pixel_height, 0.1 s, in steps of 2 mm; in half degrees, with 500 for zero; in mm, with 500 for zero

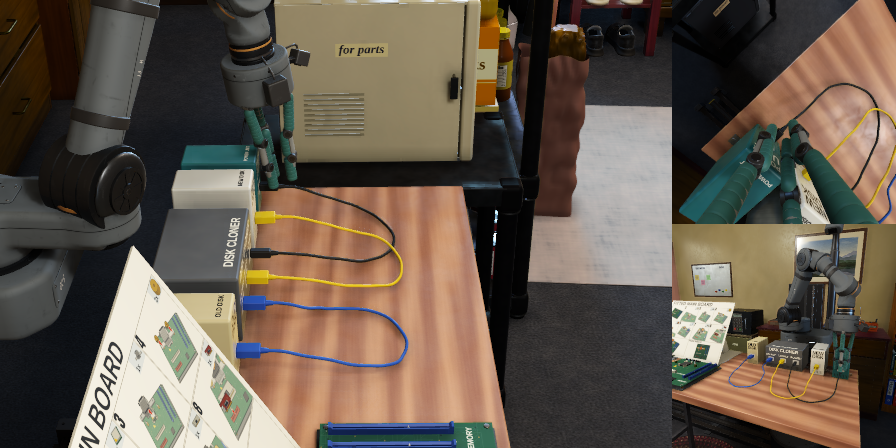R -102 813 1468, 14 99 1, 99 -14 0, 22. Camera 1727, -1 52 85, 100 2 0

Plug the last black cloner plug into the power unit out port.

R280157472500500500540
